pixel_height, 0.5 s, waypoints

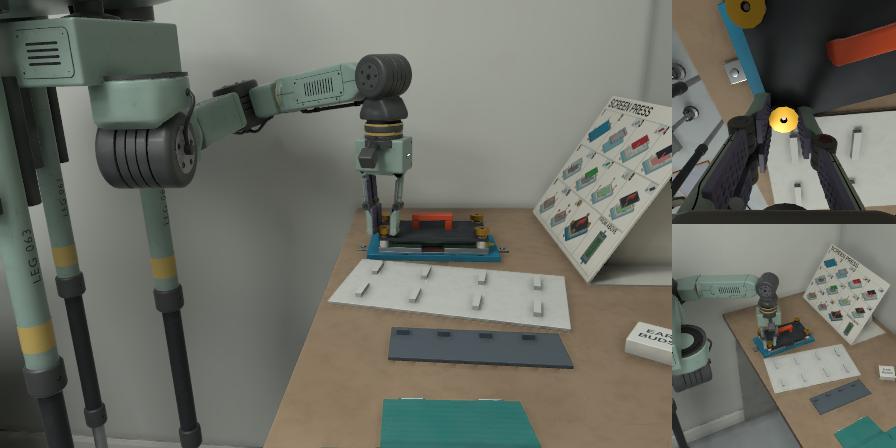R 73 276 900, 0 100 0, 91 0 -42, 23. Base. Camera 339, -1 29 96, 100 4 0

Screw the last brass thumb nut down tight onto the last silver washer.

R384222063499618499492 B500500500
